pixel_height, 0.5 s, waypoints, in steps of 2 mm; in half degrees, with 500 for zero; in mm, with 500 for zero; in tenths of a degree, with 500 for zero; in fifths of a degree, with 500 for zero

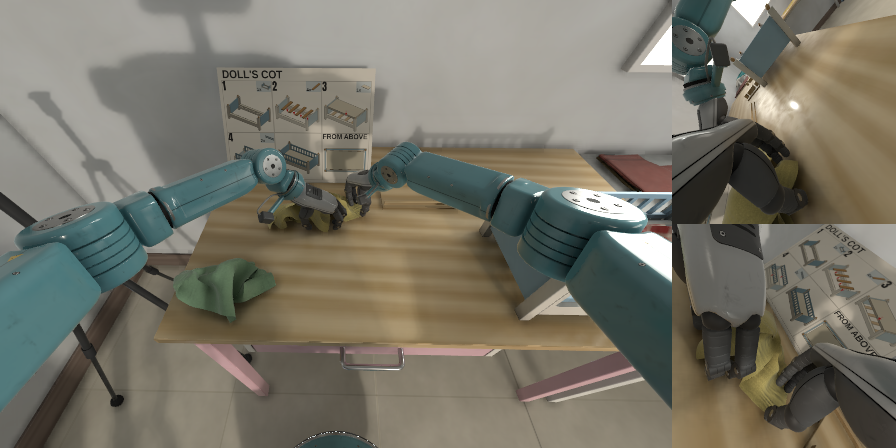R 58 502 505, 0 100 0, -50 -1 87, 31, tips 15 24 125, 21 69 126, 4 70 125. L -34 500 438, 0 99 14, -100 1 -9, 50, tips 15 -14 124, 21 -80 125, 4 -79 126. Base. Head 0 49. Camera 1297, 0 75 66, 100 0 0

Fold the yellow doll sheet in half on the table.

R357206396499500500480t500511500i500489500m500491501 L321224399500500500483t500492500i500509500m500510500 B500500500
